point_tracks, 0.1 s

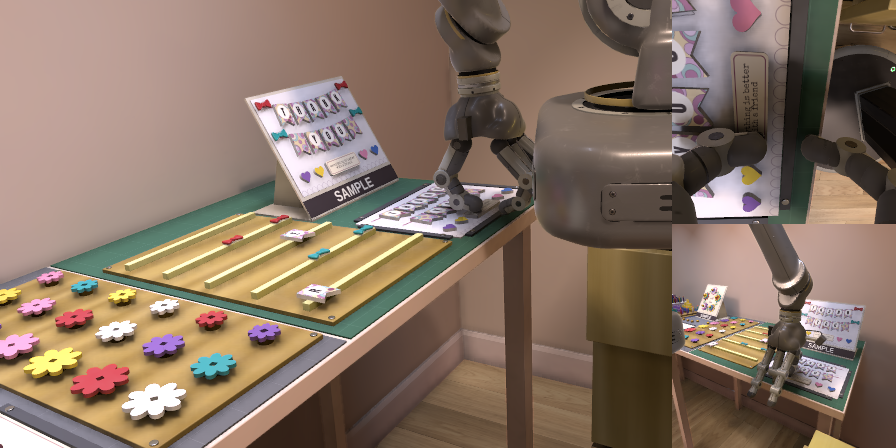R 231 -20 1052, 15 95 26, 80 4 -60, 26, tips 0 -26 157, 30 123 158, 0 24 161, -30 120 161. Camera 321, -9 -95 -30
0: (482.3, 130.3, 1.021)
1: (475.6, 209.3, 1.066)
2: (504.6, 210.2, 1.039)
3: (0.000, -0.026, 0.157)
4: (0.030, 0.123, 0.158)
5: (0.000, 0.024, 0.161)
6: (-0.030, 0.120, 0.161)

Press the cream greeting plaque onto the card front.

0: (482.7, 133.9, 1.025)
1: (476.1, 212.5, 1.070)
2: (505.3, 213.3, 1.042)
3: (0.000, -0.026, 0.158)
4: (0.030, 0.124, 0.157)
5: (0.000, 0.023, 0.160)
6: (-0.030, 0.125, 0.157)
